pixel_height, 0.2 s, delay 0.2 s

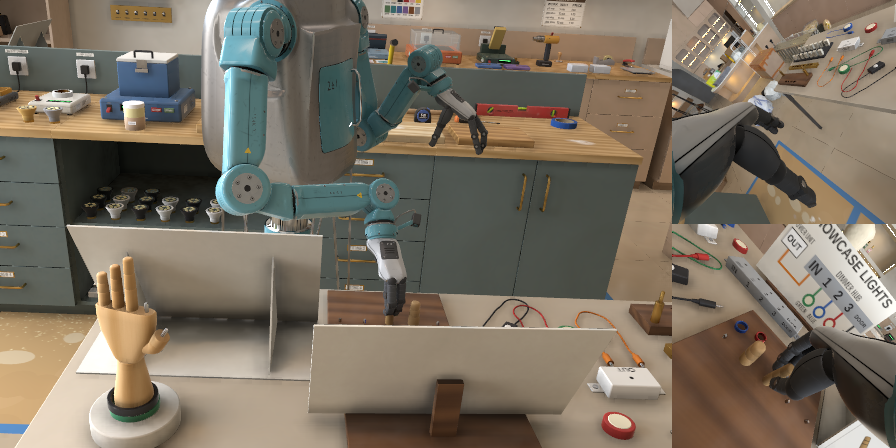R 141 635 1077, 0 100 0, 15 0 -99, 8, tips 16 35 124, 24 59 125, 7 56 125. L 319 409 1488, 0 100 0, -92 0 38, 96, tips 15 12 123, 21 -106 124, 4 -106 125. Base. Camera 686, 2 39 92, 100 -5 0

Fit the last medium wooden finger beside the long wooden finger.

R391292093500506500492t501510496i498492497m499494497 L455145278
